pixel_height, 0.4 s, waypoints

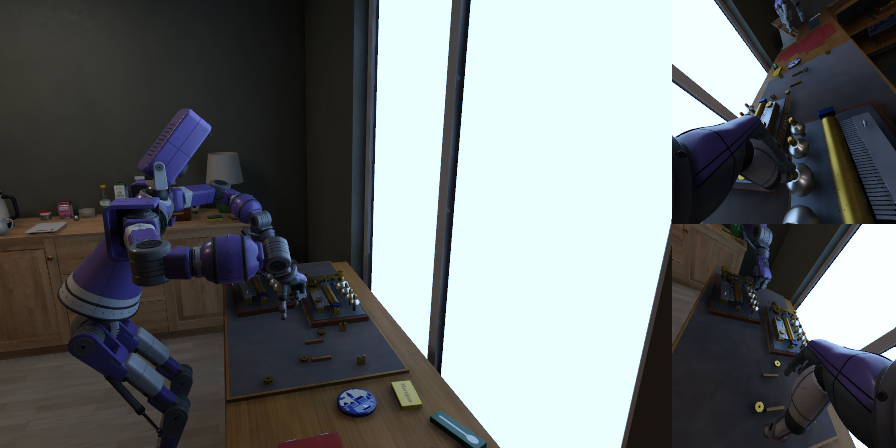R -127 542 1076, 1 100 0, 31 0 95, 47, tips 15 4 124, 15 89 126, 7 43 74, -10 40 66. L -245 637 1584, 1 100 0, -70 1 71, 0, tips 14 -40 124, 23 -47 124, 6 -48 123, -10 -42 59. Base. Camera 748, 0 27 96, 100 0 0

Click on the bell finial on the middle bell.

R290307205500500500499t500501500i500500500m500500500r500500500 L274274095500500501500t502492498i500503499m500502500r500501502
